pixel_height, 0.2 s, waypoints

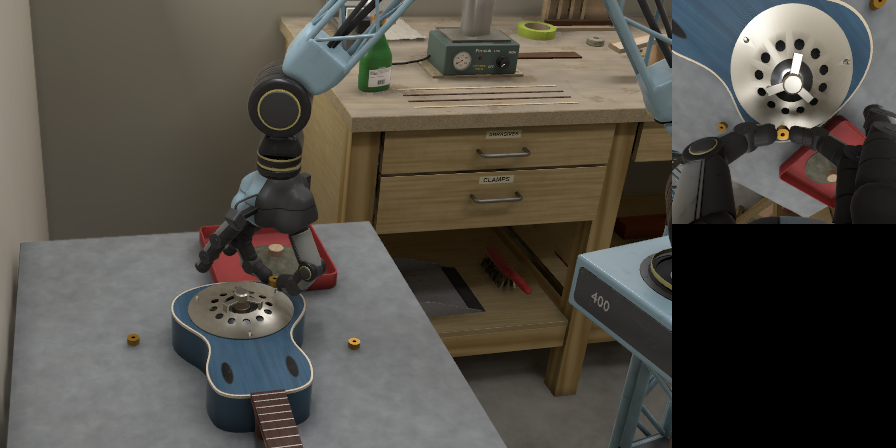R -42 704 1155, 0 100 -1, -80 0 60, 12, tips 0 -20 157, 30 109 169, 0 15 160, -30 113 167. Camera 780, 3 46 89, 100 -7 0

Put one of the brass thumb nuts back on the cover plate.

R273283074500500500488t500502499i500500500m500497499r500503498
